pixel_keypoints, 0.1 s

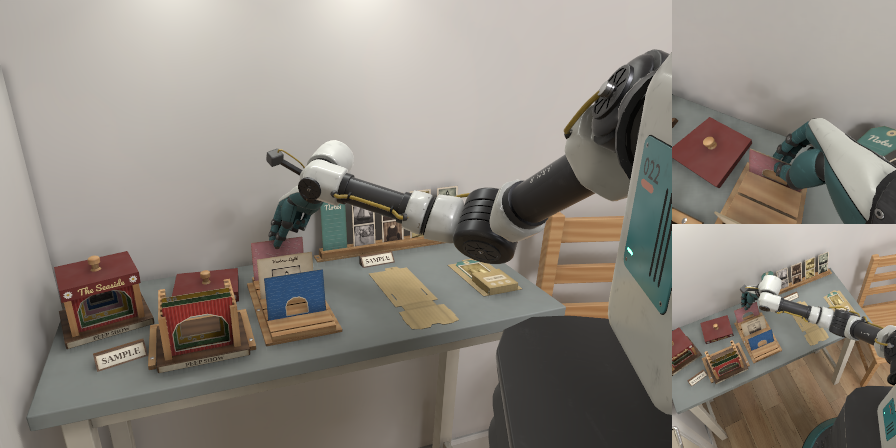R -123 36 1064, -36 92 14, -29 -25 92, 0, tips 15 40 124, 24 53 125, 6 53 125, -10 40 65, -21 39 59. Base. Camera 526, -2 -93 -38

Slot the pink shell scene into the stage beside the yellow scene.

R460438497441519497439515497t501514495i498494497m499494497r500500498l501500498
